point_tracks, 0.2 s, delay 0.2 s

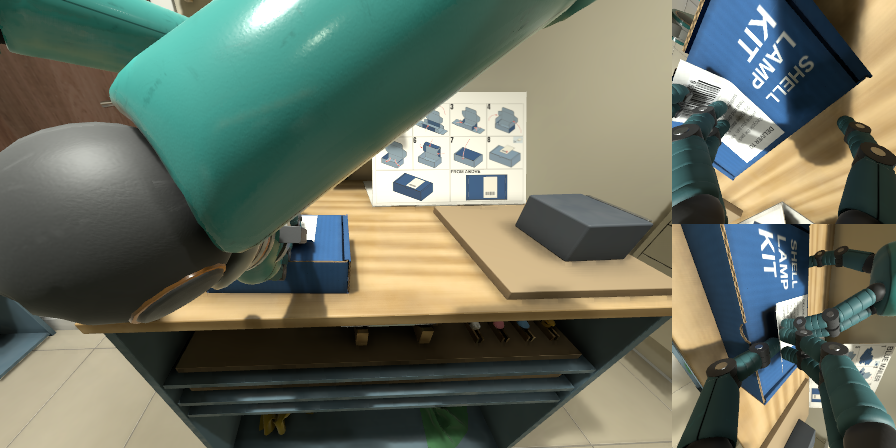R -72 19 321, 3 8 100, 2 -100 8, 0, tips 0 -12 144, 12 2 145, -12 3 145. L -118 -10 416, 10 91 41, -63 -26 73, 122, tips 0 70 145, 12 -69 146, -12 -70 146. Base. Head 0 31. Camera 276, 0 -85 -52
0: (251.8, 233.1, 0.202)
1: (284.7, 243.1, 0.320)
2: (285.3, 229.2, 0.322)
3: (0.000, -0.012, 0.144)
4: (0.012, 0.002, 0.145)
5: (-0.012, 0.003, 0.145)
10: (255.8, 150.5, 0.367)
11: (257.2, 209.4, 0.468)
12: (290.3, 228.3, 0.364)
13: (0.000, 0.070, 0.145)
14: (0.012, -0.069, 0.146)
15: (-0.012, -0.070, 0.146)
base: (0.000, 0.000, 0.000)
head: (-0.002, 0.549)

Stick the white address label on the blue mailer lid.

0: (249.3, 232.5, 0.199)
1: (283.4, 243.3, 0.318)
2: (284.1, 226.7, 0.319)
3: (0.000, -0.016, 0.145)
4: (0.012, 0.006, 0.146)
5: (-0.012, 0.007, 0.145)
10: (257.3, 154.1, 0.367)
11: (258.8, 212.0, 0.464)
12: (288.6, 230.9, 0.372)
14: (0.012, -0.065, 0.148)
15: (-0.012, -0.065, 0.148)
head: (0.000, 0.548)
